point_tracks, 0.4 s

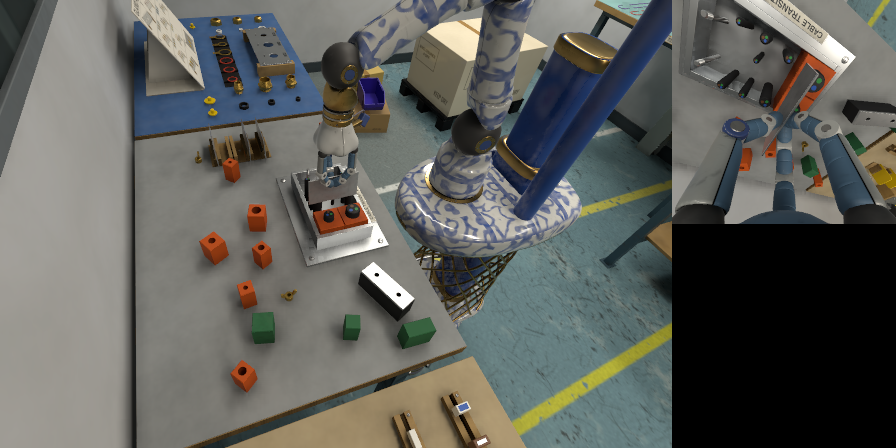R -9 -97 798, -8 69 72, 34 70 -63, 0, tips 0 -10 147, 6 4 146, -5 4 146. Base. Camera 705, 7 -64 -77
0: (335.4, 131.9, 0.711)
1: (329.6, 176.3, 0.804)
2: (332.6, 181.9, 0.791)
3: (0.000, -0.010, 0.147)
4: (0.006, 0.004, 0.146)
5: (-0.005, 0.004, 0.146)
base: (0.000, 0.000, 0.000)

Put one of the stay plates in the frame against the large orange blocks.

0: (344.1, 138.1, 0.711)
1: (332.9, 178.0, 0.808)
2: (335.9, 184.6, 0.797)
3: (0.000, 0.004, 0.140)
4: (-0.009, -0.005, 0.135)
5: (0.009, -0.005, 0.135)
